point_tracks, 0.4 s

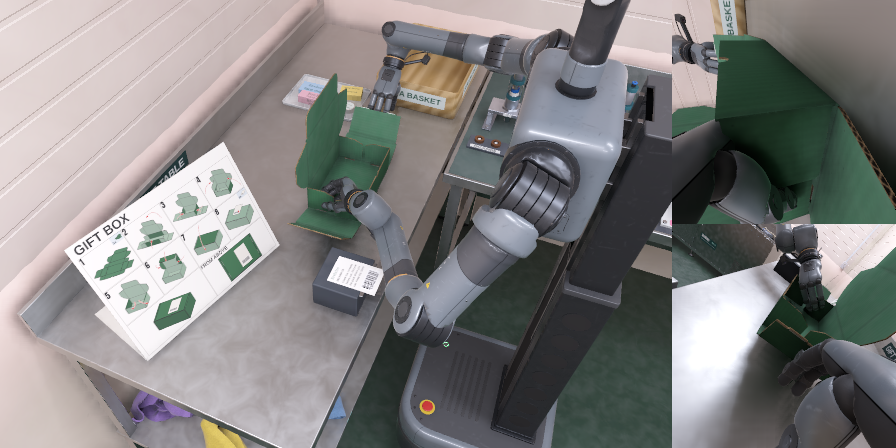R 157 -341 1734, -4 74 67, -42 60 -68, 72, tips 17 1 124, 28 90 125, 6 90 125, -17 91 121. L -22 -55 1495, -75 21 63, -34 69 -64, 0, tips 15 -40 123, 24 -53 124, 6 -53 125, -13 -53 121. Base. Camera 1099, 0 -67 -74
0: (390.0, 76.9, 1.654)
1: (391.3, 105.7, 1.766)
2: (380.5, 119.6, 1.703)
3: (0.017, 0.001, 0.124)
4: (0.028, 0.090, 0.125)
5: (0.006, 0.090, 0.125)
6: (-0.017, 0.091, 0.121)
10: (362.1, 191.2, 1.419)
11: (325.5, 204.9, 1.488)
12: (328.1, 199.8, 1.501)
13: (0.015, -0.040, 0.123)
14: (0.024, -0.053, 0.124)
15: (0.006, -0.053, 0.125)
16: (-0.013, -0.053, 0.121)
base: (0.000, 0.000, 0.000)

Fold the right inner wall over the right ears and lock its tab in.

0: (388.4, 75.3, 1.619)
1: (385.9, 111.1, 1.715)
2: (376.2, 118.7, 1.646)
3: (0.017, 0.007, 0.124)
4: (0.027, 0.087, 0.125)
5: (0.006, 0.088, 0.125)
6: (-0.017, 0.089, 0.121)
10: (361.4, 194.9, 1.426)
11: (324.5, 208.0, 1.493)
12: (327.1, 202.9, 1.506)
13: (0.022, -0.074, 0.104)
14: (0.022, -0.034, 0.114)
15: (0.006, -0.041, 0.119)
16: (-0.013, -0.048, 0.119)
